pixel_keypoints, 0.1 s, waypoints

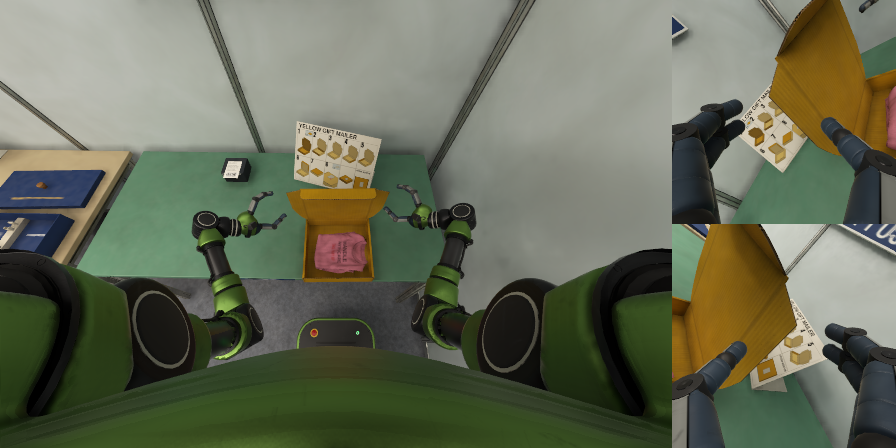R 218 -93 837, -73 -58 37, 42 -80 -43, 79, tips 0 -48 146, 12 49 147, -12 48 147. L -221 -66 822, 73 -58 36, 42 80 43, 79, tips 0 48 146, 12 -49 147, -12 -48 147. Base. Head 0 62. Camera 993, 0 -47 -88

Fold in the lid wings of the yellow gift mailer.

R584489521550474505564445527t500502500i500499500m500498500 L413499522447484505433455529t500500500i500503500m500502500 B499500500 E503500
